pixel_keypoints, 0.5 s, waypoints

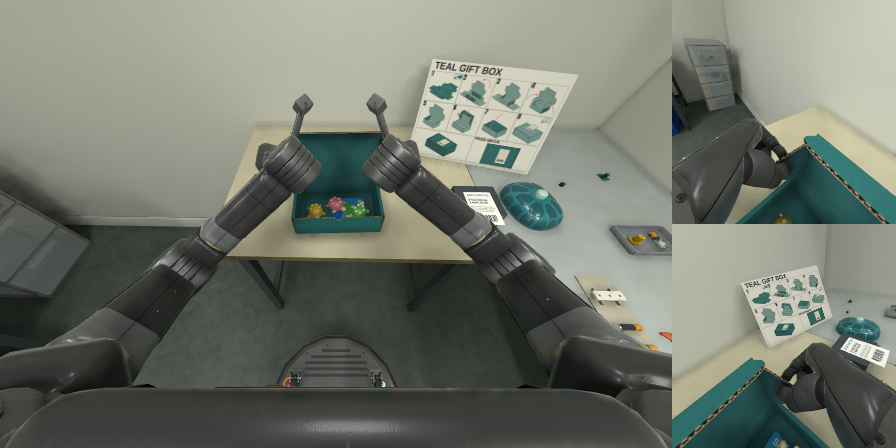R 125 -166 571, -28 -10 96, 91 -35 23, 0, tips 17 43 123, 16 55 125, 6 45 62, -10 43 55, -22 42 51. L -119 -159 567, 23 -11 97, 94 29 -19, 0, tips 17 -42 124, 17 -54 125, 7 -45 63, -10 -43 56, -22 -41 51. Base. Head 0 52. Camera 556, 0 -57 -82

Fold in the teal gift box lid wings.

R570385506537404501543401502t503527486i507471483m500500500r500500500l501499501 L433389508464408501455404506t505470484i506532482m500500500r500500500l500500500 B500500500
